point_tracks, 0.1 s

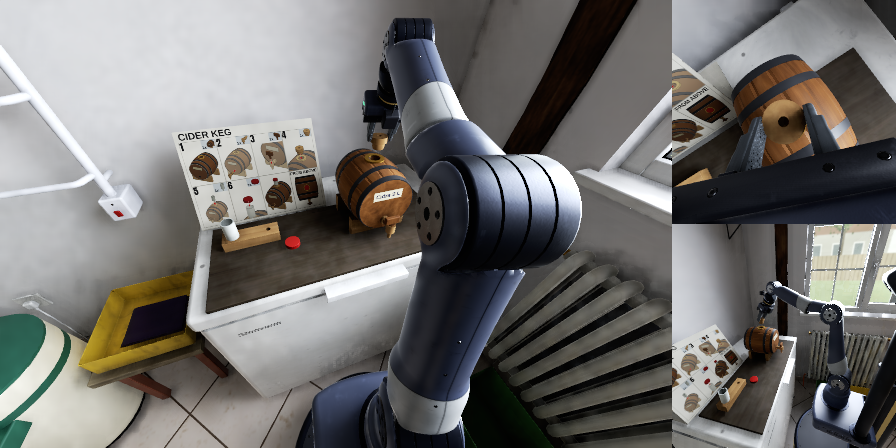R 115 -232 588, -2 29 96, 100 -2 3, 42. Base. Head -10 42. Camera 504, 0 -74 -67
0: (390.5, 96.7, 0.473)
1: (367.0, 134.8, 0.587)
2: (390.5, 134.6, 0.589)
base: (0.000, 0.000, 0.000)
head: (-0.167, 0.731)

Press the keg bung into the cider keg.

0: (388.5, 98.6, 0.475)
1: (367.3, 136.2, 0.589)
2: (386.9, 136.0, 0.590)
head: (-0.166, 0.730)
